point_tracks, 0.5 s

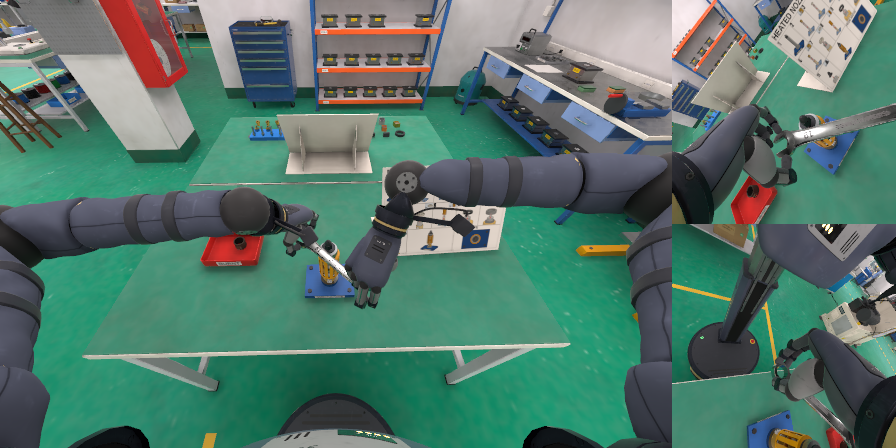R 72 137 462, -1 69 73, -54 61 -58, 19, tips 15 28 124, 23 61 126, 7 64 125, -10 43 56, -22 42 51. L -77 44 566, 1 66 75, -46 67 -58, 23, tips 15 -21 107, 16 -74 108, 7 -45 63, -10 -43 56, -22 -42 51. Base. Head 0 48. Camera 684, 0 -67 -74
0: (381.0, 257.0, 0.375)
1: (376.3, 285.0, 0.473)
2: (367.4, 300.6, 0.451)
3: (0.015, 0.028, 0.124)
4: (0.023, 0.061, 0.126)
5: (0.007, 0.064, 0.125)
6: (-0.010, 0.043, 0.056)
7: (-0.022, 0.042, 0.051)
10: (296.5, 205.5, 0.476)
11: (298.1, 247.7, 0.554)
12: (307.7, 234.9, 0.579)
13: (0.015, -0.021, 0.107)
14: (0.016, -0.074, 0.108)
15: (0.007, -0.045, 0.063)
16: (-0.010, -0.043, 0.056)
17: (-0.022, -0.042, 0.051)
base: (0.000, 0.000, 0.000)
head: (0.001, 0.837)

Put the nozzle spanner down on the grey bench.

0: (324.9, 254.9, 0.377)
1: (329.7, 286.0, 0.472)
2: (323.0, 295.6, 0.458)
3: (0.019, 0.054, 0.115)
4: (0.021, 0.050, 0.122)
5: (0.006, 0.050, 0.119)
10: (251.9, 204.6, 0.477)
11: (261.5, 244.5, 0.559)
12: (268.8, 236.2, 0.576)
13: (0.016, -0.035, 0.101)
14: (0.019, -0.060, 0.103)
16: (-0.010, -0.042, 0.056)
17: (-0.022, -0.042, 0.050)
